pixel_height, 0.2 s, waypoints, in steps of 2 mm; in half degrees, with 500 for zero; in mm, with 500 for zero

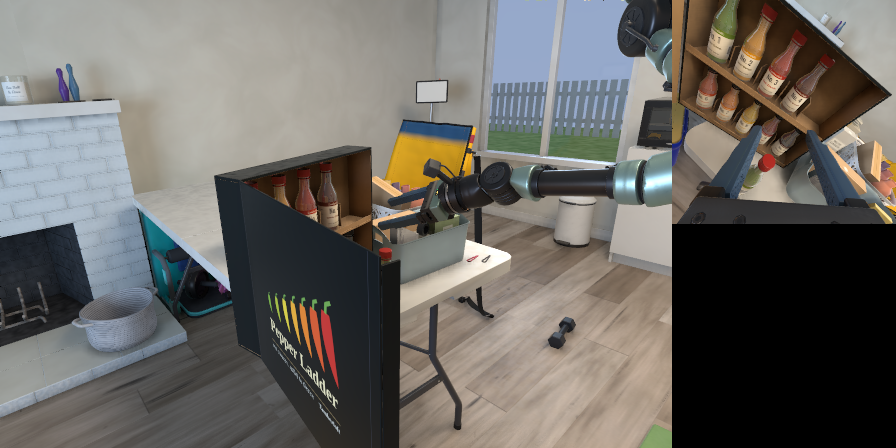R 102 265 826, -73 37 58, 39 -48 79, 60. Camera 1271, -1 33 95, 100 5 0

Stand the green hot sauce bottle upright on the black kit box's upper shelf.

R400229484485511523500
